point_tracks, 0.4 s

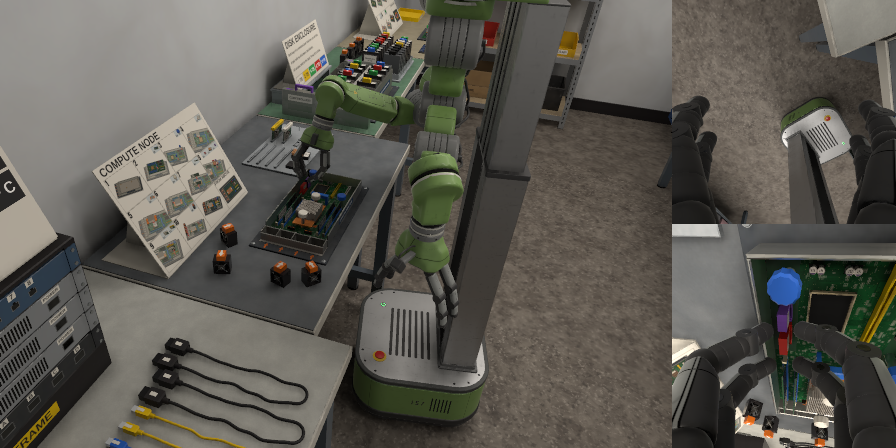R -85 -146 1579, -29 89 35, 92 36 -14, 17, tips 18 -17 147, 18 17 147, -18 15 147, -18 -16 146. L 149 136 1002, -5 81 58, -73 -42 53, 126, tips 18 74 147, 18 -74 147, -18 -74 147, -18 74 147. Base. Camera 863, 4 -81 -58
0: (317.8, 135.9, 1.538)
1: (300.8, 172.0, 1.582)
2: (312.3, 176.3, 1.577)
3: (0.018, -0.017, 0.147)
4: (0.018, 0.017, 0.147)
5: (-0.018, 0.015, 0.147)
6: (-0.018, -0.016, 0.146)
10: (422.7, 244.8, 0.932)
11: (383.5, 276.5, 1.041)
12: (446.4, 314.7, 0.963)
13: (0.018, 0.074, 0.147)
14: (0.018, -0.074, 0.147)
15: (-0.018, -0.074, 0.147)
16: (-0.018, 0.074, 0.147)
base: (0.000, 0.000, 0.000)

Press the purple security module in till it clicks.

0: (310.2, 133.2, 1.541)
1: (299.2, 171.9, 1.583)
2: (310.7, 174.4, 1.574)
4: (0.018, 0.016, 0.147)
5: (-0.018, 0.016, 0.147)
6: (-0.018, -0.016, 0.147)
10: (421.8, 244.9, 0.932)
11: (382.9, 276.6, 1.041)
12: (445.7, 314.8, 0.963)
